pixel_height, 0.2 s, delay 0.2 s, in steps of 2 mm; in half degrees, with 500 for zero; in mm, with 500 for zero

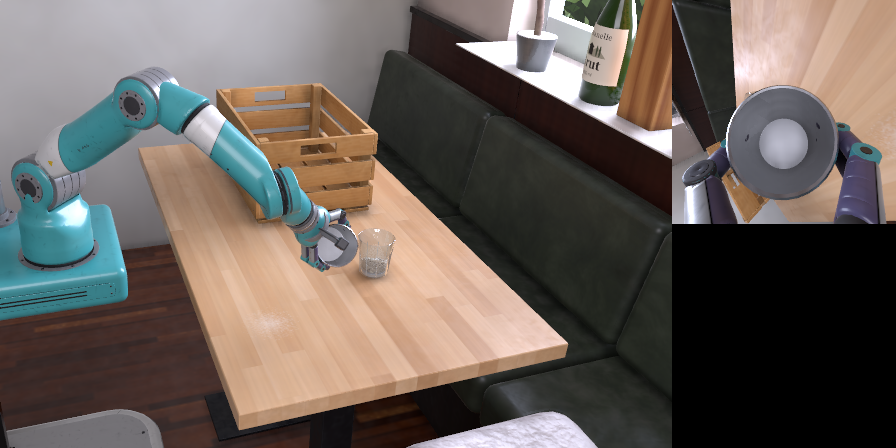R 35 681 1185, 43 72 55, -51 69 -51, 68, tips 0 -43 122, 10 39 123, -10 40 123. Camera 1600, 3 47 88, 100 -6 0

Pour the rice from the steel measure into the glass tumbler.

R304275454453487479485t500529495i500475496m500475496
